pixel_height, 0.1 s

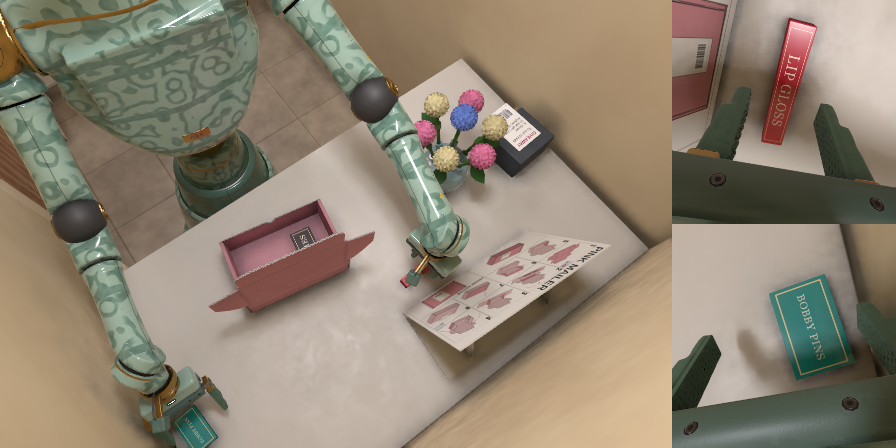R -295 1096 -11, 32 83 -46, -83 0 -56, 110. L 188 1092 317, -1 100 1, -64 -2 77, 52. Base. Camera 1148, -1 94 35, 100 1 0

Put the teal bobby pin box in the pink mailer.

R196420052 L425263054499500499500
